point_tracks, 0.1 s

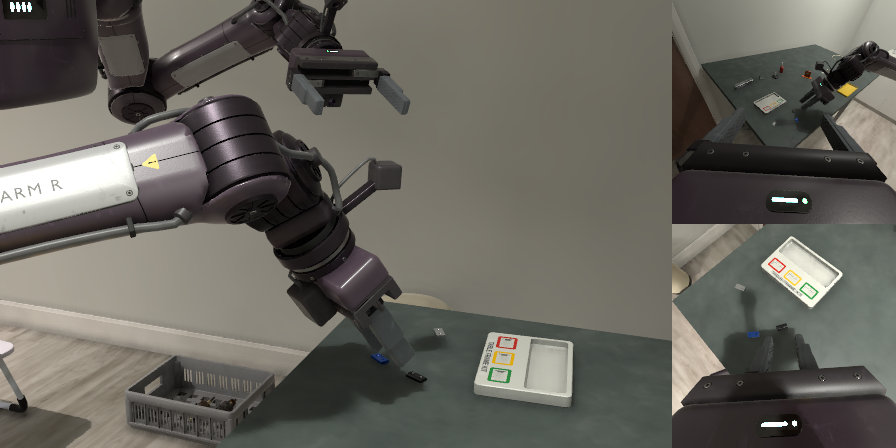R 50 114 714, 50 72 49, 49 22 -84, 31. L 30 -152 939, 38 57 -73, -91 7 -42, 110. Camera 345, 0 -97 -26
0: (324.2, 254.9, 0.656)
1: (373.0, 333.0, 0.735)
2: (402.4, 352.0, 0.693)
10: (324.3, 63.3, 1.027)
11: (311.8, 102.5, 0.912)
12: (403.8, 102.7, 0.966)

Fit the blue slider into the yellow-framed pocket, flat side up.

0: (322.2, 250.3, 0.692)
1: (369.6, 325.4, 0.771)
2: (397.0, 343.1, 0.728)
10: (324.4, 63.3, 1.028)
11: (311.9, 102.5, 0.913)
12: (403.9, 102.5, 0.967)
